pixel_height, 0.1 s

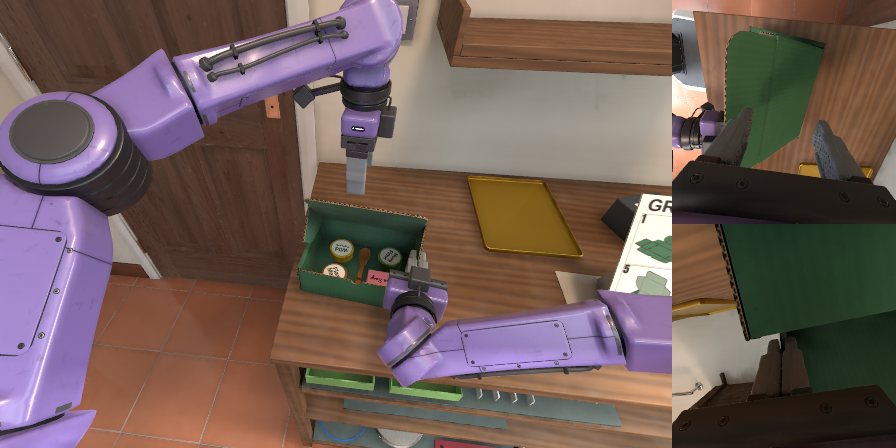R 154 494 383, 24 25 94, -97 -3 26, 6. L 40 334 446, 0 100 0, 22 0 98, 69. Base. Head 12 46. Camera 602, 0 72 70, 100 0 0

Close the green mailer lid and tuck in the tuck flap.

R416259107500500500494 L359173265 B500500500 E499500
